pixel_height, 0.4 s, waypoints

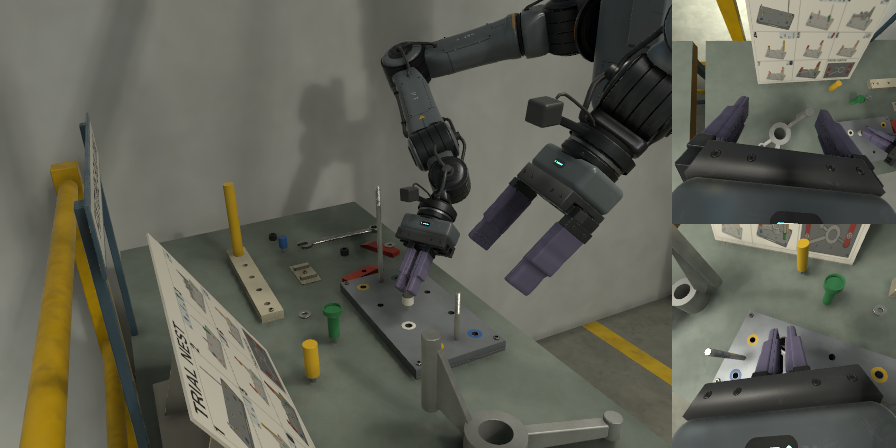R 92 490 838, -44 69 -58, -79 0 61, 11. L 159 280 531, -67 74 -9, -13 0 99, 94. Camera 587, -3 40 92, 100 6 0

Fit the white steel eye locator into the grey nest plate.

R408294078500500500489 L501255307
